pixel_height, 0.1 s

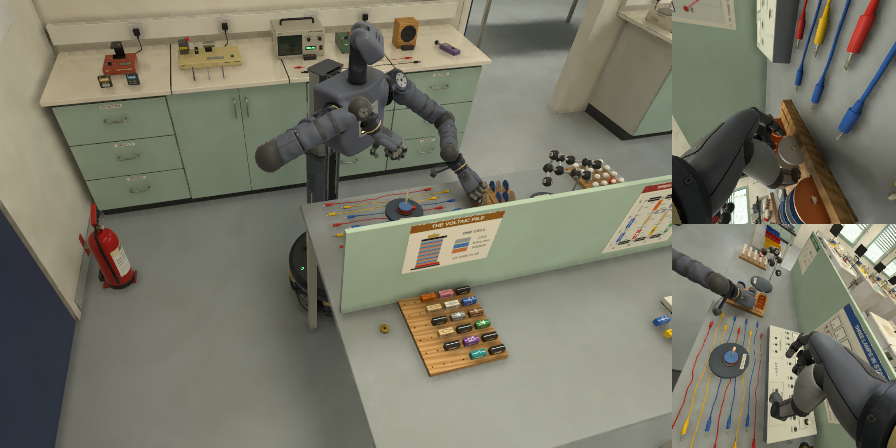R 204 889 1238, 1 99 11, 99 0 -13, 40, tips 15 9 116, 15 85 117, 7 43 74, -10 40 66, -22 39 60. L 628 1191 1401, 69 72 9, -12 0 99, 38, tips 15 -10 124, 15 -83 125, 6 -43 74, -10 -40 66, -21 -39 60. Base. Camera 1238, 2 70 71, 100 -3 0

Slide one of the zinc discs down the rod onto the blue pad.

R387156349500500500501t500500500i500501501m500500500r500500500l500500500 L477197038500500499494t500496500i500504500m500500499r500500500l500500500
